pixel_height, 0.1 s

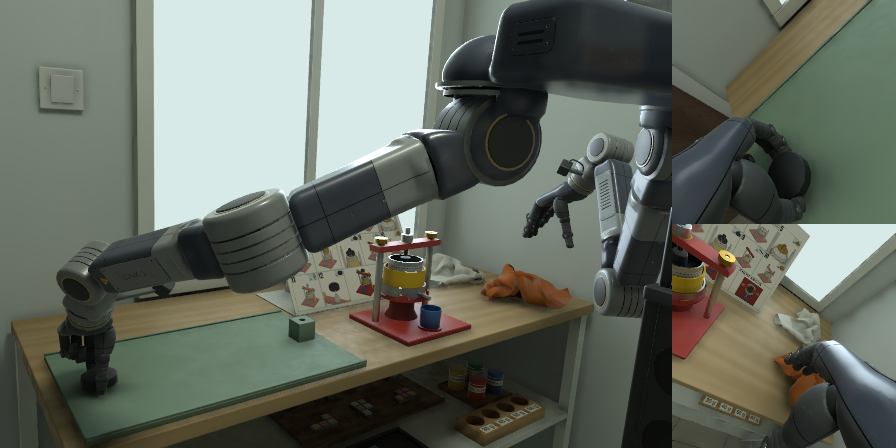R 502 229 1230, 0 100 0, -50 0 87, 96, tips 15 -12 123, 21 106 124, 4 106 125, -13 107 122, -28 104 102. L -362 423 825, 0 100 1, 48 0 -87, 49, tips 15 -14 124, 24 -77 125, 6 -79 125, -10 -40 66, -21 -39 59. Base. Camera 452, 1 18 98, 100 -6 0

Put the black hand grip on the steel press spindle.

R547237222500500500500 L100373032500500500483t502479496i499510499m500510497r500500498l500500498
